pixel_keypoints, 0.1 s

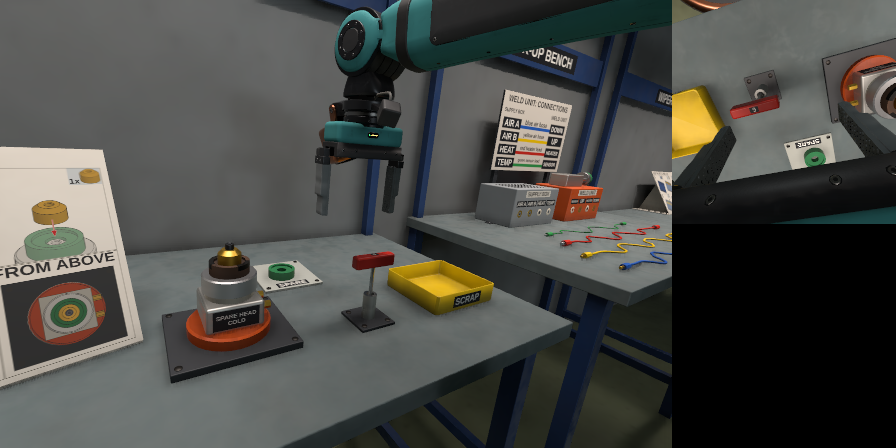R 33 -28 514, -8 97 23, -88 4 -48, 110. Camera 306, 7 -97 -24

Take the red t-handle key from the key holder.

R546373561567481559505488558
